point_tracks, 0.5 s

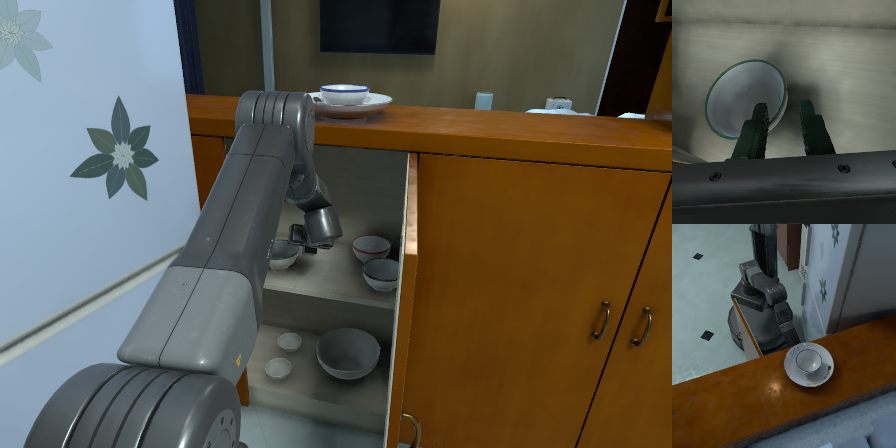R -90 52 1167, -28 20 94, 96 14 25, 28. Camera 634, 1 -91 -41
0: (312.2, 234.3, 1.055)
1: (293.8, 240.8, 1.161)
2: (310.7, 243.0, 1.173)

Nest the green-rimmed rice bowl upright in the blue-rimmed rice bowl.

0: (306.9, 236.3, 1.111)
1: (289.8, 242.3, 1.217)
2: (306.0, 244.4, 1.230)
